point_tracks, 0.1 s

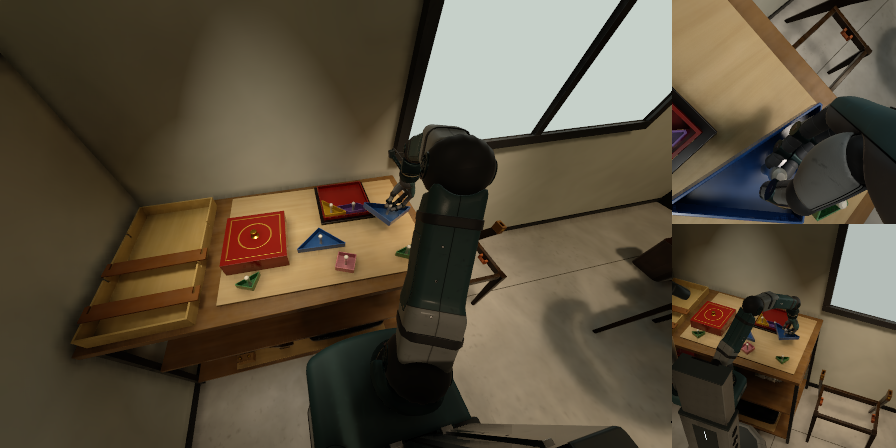R 202 -68 841, -58 65 49, 77 24 59, 11, tips 15 35 125, 24 60 126, 6 61 125. Base. Camera 731, 0 -66 -75
0: (412.8, 181.2, 0.782)
1: (386.3, 203.8, 0.832)
2: (391.4, 206.1, 0.850)
3: (0.015, 0.035, 0.125)
4: (0.024, 0.060, 0.126)
5: (0.006, 0.061, 0.125)
base: (0.000, 0.000, 0.000)

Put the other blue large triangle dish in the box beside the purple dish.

0: (408.3, 178.2, 0.789)
1: (381.8, 198.3, 0.852)
2: (385.4, 200.5, 0.861)
3: (0.015, 0.037, 0.124)
4: (0.024, 0.058, 0.125)
5: (0.006, 0.060, 0.125)
